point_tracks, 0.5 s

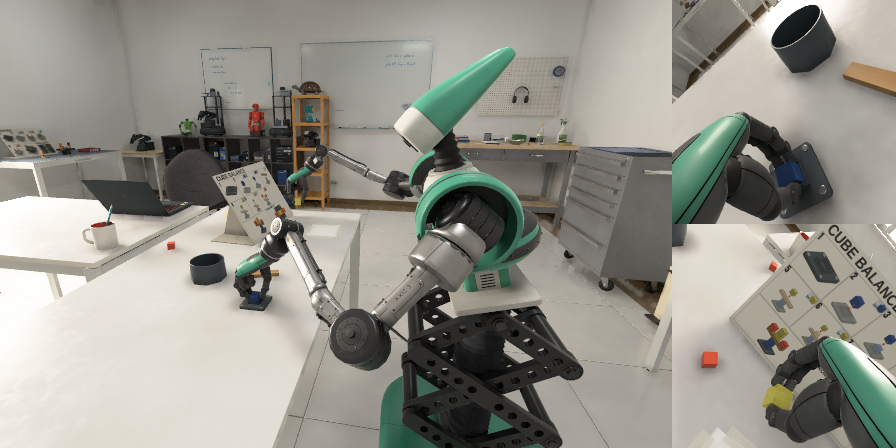R -160 -100 1376, 0 95 32, -100 2 -6, 19, tips 16 28 124, 25 62 125, 7 63 125, -10 43 56, -22 42 51. L -219 188 907, 0 95 32, 99 5 -14, 20, tips 15 -27 124, 23 -61 125, 6 -62 125, -10 -43 56, -22 -42 51. Base. Camera 497, 0 -95 -32
0: (295.1, 169.4, 1.338)
1: (301.0, 198.5, 1.378)
2: (291.3, 198.6, 1.375)
3: (0.016, 0.028, 0.124)
4: (0.025, 0.062, 0.125)
5: (0.007, 0.063, 0.125)
6: (-0.010, 0.043, 0.056)
7: (-0.022, 0.042, 0.051)
10: (250.4, 251.8, 0.868)
11: (261.1, 293.1, 0.904)
12: (247.1, 292.0, 0.910)
13: (0.015, -0.027, 0.124)
14: (0.023, -0.061, 0.125)
15: (0.006, -0.062, 0.125)
16: (-0.010, -0.043, 0.056)
17: (-0.022, -0.042, 0.051)
base: (0.000, 0.000, 0.000)

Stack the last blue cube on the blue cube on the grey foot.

0: (295.1, 169.4, 1.338)
1: (299.1, 198.5, 1.377)
2: (293.1, 198.6, 1.375)
3: (0.017, 0.040, 0.121)
4: (0.023, 0.056, 0.124)
5: (0.006, 0.058, 0.123)
10: (250.3, 252.0, 0.868)
11: (261.9, 293.3, 0.904)
12: (246.3, 292.1, 0.910)
13: (0.015, -0.024, 0.124)
14: (0.023, -0.064, 0.125)
15: (0.006, -0.065, 0.124)
17: (-0.021, -0.041, 0.052)
